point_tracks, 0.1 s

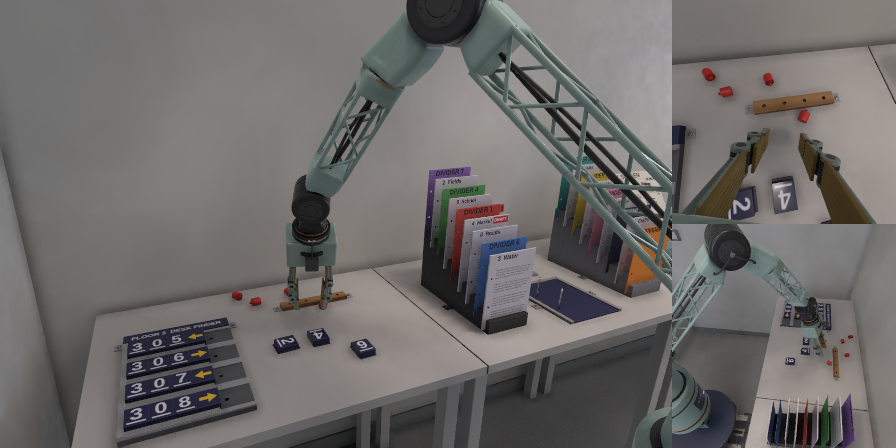R -70 203 1209, -5 77 64, 99 -2 10, 59. Base. Camera 639, 0 -95 -31
0: (309.6, 267.0, 1.132)
1: (294.4, 298.9, 1.205)
2: (323.6, 297.7, 1.213)
base: (0.000, 0.000, 0.000)

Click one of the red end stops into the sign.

0: (314.0, 264.0, 1.169)
1: (304.0, 291.6, 1.256)
2: (331.8, 293.2, 1.246)
